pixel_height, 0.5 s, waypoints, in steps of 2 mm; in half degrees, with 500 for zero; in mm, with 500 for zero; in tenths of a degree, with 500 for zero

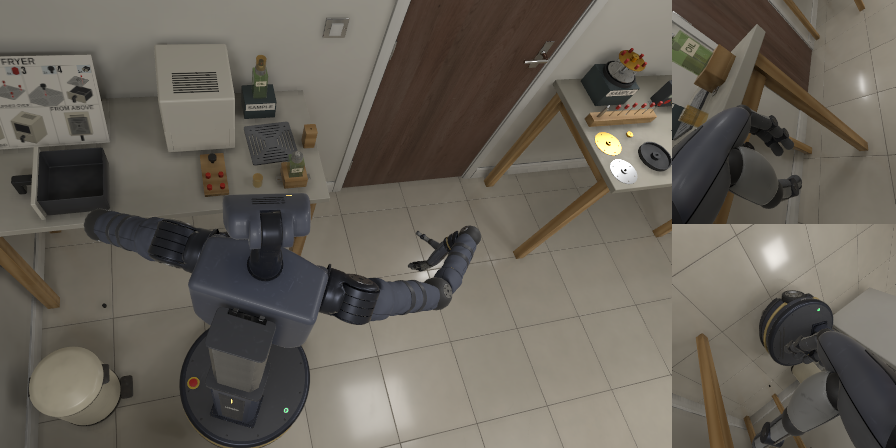R 584 1523 748, -68 54 49, 1 68 -73, 96, tips 15 -12 123, 21 106 124, 4 106 125, -13 107 122, -28 104 102. L -35 1560 732, 0 98 19, -74 13 -66, 31, tips 15 -24 124, 24 -69 125, 6 -70 125, -10 -40 66, -21 -39 60. Base. Camera 2351, 16 87 47, 98 -18 0

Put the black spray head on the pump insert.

R416249414500500500500t500500500i500500500r500500500 L210253368495459509501t500500500m500500500r500500500l500500500 B500500500
